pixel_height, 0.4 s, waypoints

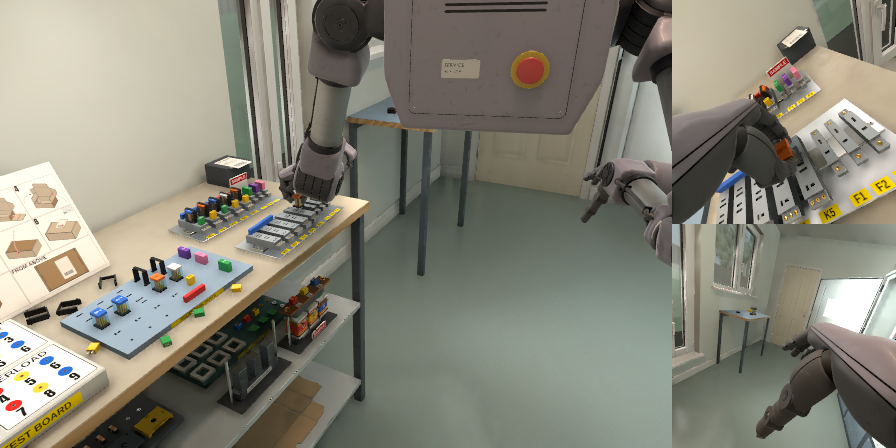R 539 444 1010, -25 81 54, 41 -42 81, 96, tips 15 -12 123, 26 105 124, 5 106 125, -16 106 122, -40 102 103. L -130 579 1366, -1 100 0, 87 1 -48, 22, tips 14 -30 123, 22 -66 125, 5 -66 125, -12 -43 55, -28 -40 51. Base. Camera 655, -1 44 90, 100 3 0

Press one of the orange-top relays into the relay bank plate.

R588197211i500500500r500500500 L297200069500500500485t505465484i498519493m500519492r500500500l500500500 B500500500
